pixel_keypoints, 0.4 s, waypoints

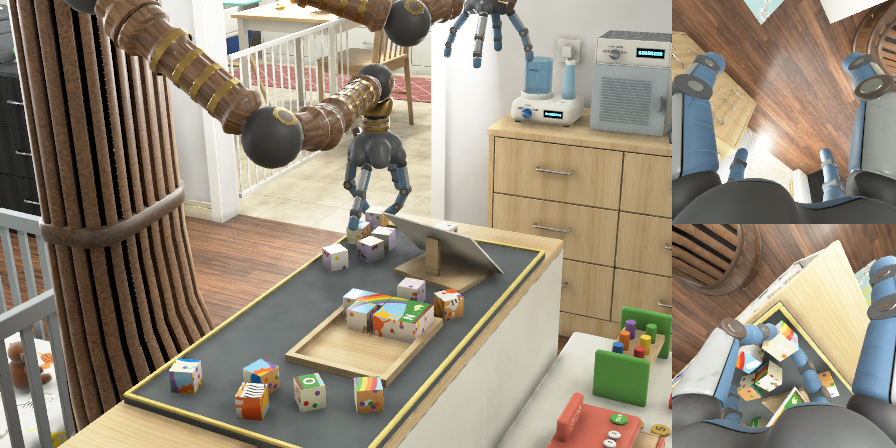R 93 -36 2065, 4 93 37, 91 12 -40, 36, tips 0 -27 179, 134 0 167, 0 28 179, -137 0 165. L 404 -453 2465, 4 93 37, -39 36 -85, 195, tips 0 110 179, 110 0 179, 0 -110 179, -110 0 179. Base. Camera 801, -4 -93 -37

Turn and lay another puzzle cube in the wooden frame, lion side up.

R530377463523456461541457466t500503498i499500501m500494498r504500503 L651177500639257500660233500 B500500500
